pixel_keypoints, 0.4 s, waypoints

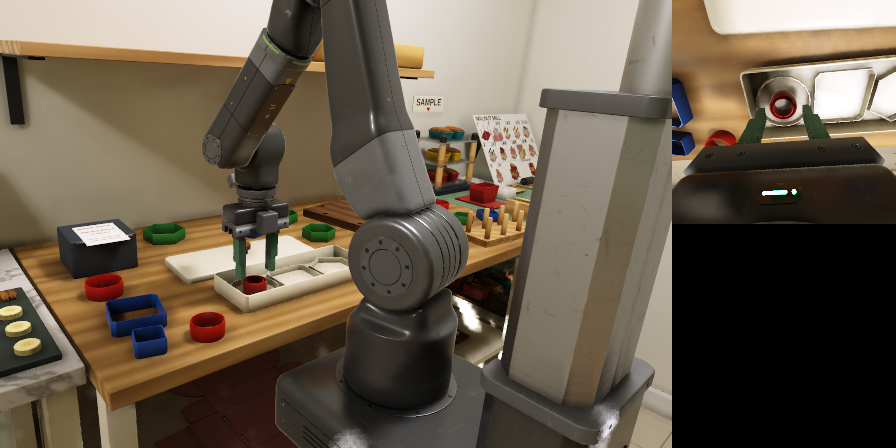R -146 79 905, -6 95 30, 75 -15 64, 52. Base. Camera 1270, 6 -95 -30

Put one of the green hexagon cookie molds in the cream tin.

R479431596462524595490514592 B500500500
